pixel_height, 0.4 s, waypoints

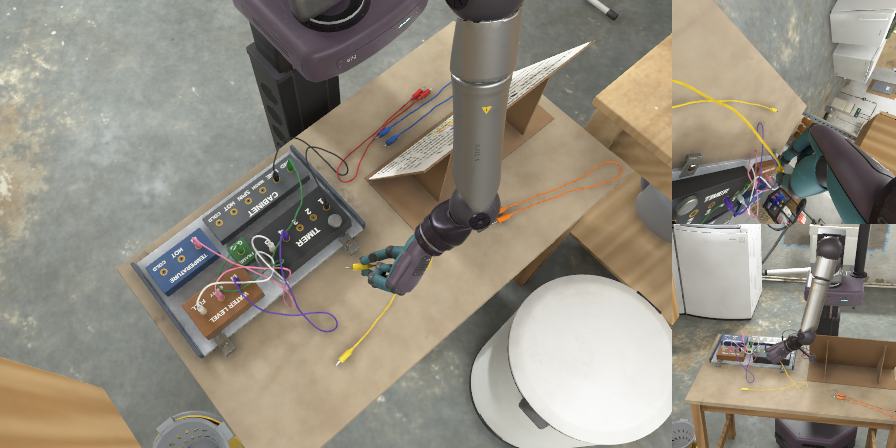R 7 1000 331, -80 53 28, -5 40 -92, 0, tips 9 36 124, 17 56 127, 7 45 64, -10 43 57, -22 42 52. Base. Camera 1149, -5 92 38, 100 5 0

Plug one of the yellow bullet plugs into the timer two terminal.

R326242136521503466500t504514495i501485494m500500499r500500499l500500500 B500500500
